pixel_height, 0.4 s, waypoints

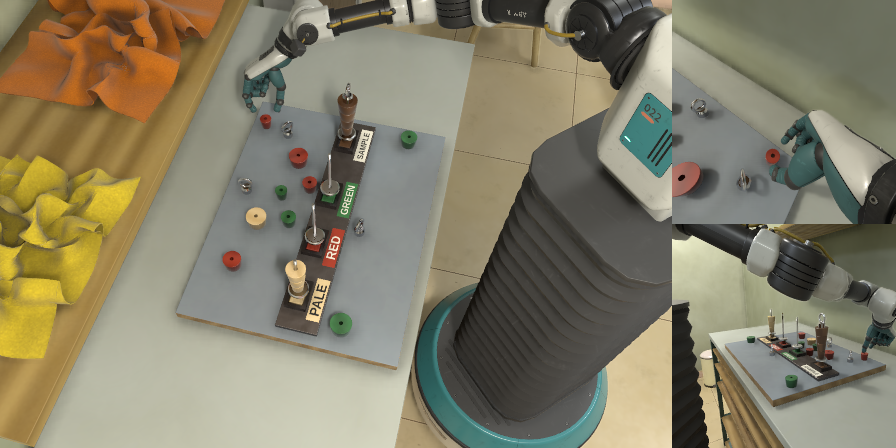R -160 1088 963, 1 92 -38, -100 0 -2, 23, tips 15 20 124, 15 72 125, 6 43 74, -10 40 66, -22 39 60. Base. Camera 1162, 0 86 52, 100 0 0

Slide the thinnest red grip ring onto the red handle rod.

R264113057500500500499t500500500i500500500m500500501r500500500l500500501 B500500500
